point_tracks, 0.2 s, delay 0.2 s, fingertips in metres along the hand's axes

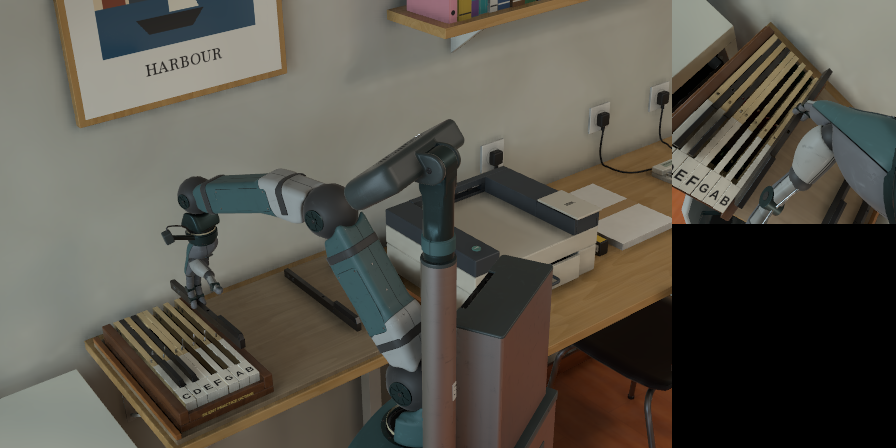R -262 165 2040, 36 93 -9, -39 24 89, 96, tips 15 -36 106, 23 130 107, 2 131 108. Base. Camera 1233, -5 -88 -47
0: (189.2, 248.7, 2.051)
1: (216.9, 297.7, 1.988)
2: (201.7, 306.8, 2.092)
3 thumb: (0.015, -0.036, 0.106)
4 index: (0.023, 0.130, 0.107)
5 middle: (0.002, 0.131, 0.108)
base: (0.000, 0.000, 0.000)

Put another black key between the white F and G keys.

0: (163.2, 262.0, 2.024)
1: (190.2, 312.3, 1.961)
2: (176.1, 320.6, 2.065)
4 index: (0.010, 0.129, 0.107)
5 middle: (0.015, 0.129, 0.109)
